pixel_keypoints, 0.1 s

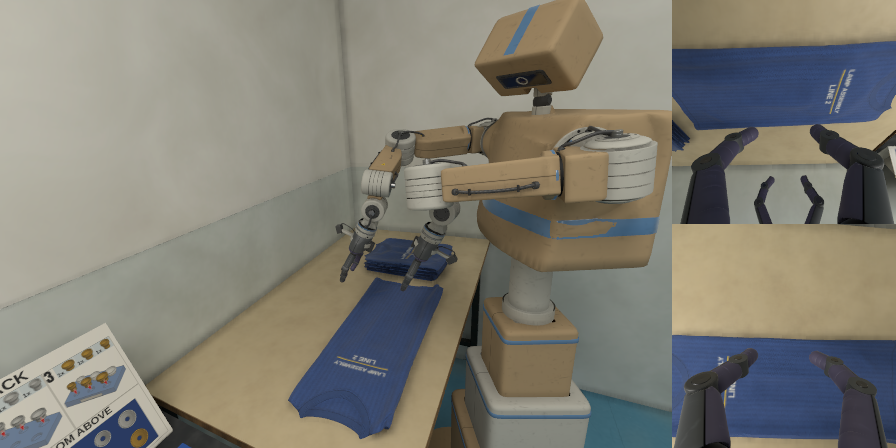R 39 150 1074, -30 83 47, 44 -32 84, 59, tips 0 -38 146, 0 37 147. L 207 160 991, -30 83 47, -44 32 -84, 59, tips 0 38 146, 0 -38 147. Base. Camera 692, -9 -95 -31

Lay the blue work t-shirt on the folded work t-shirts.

R524534506506589502517570509t500500500i500501500 L588543508567603504575582510t500500500i500500500 B500500500
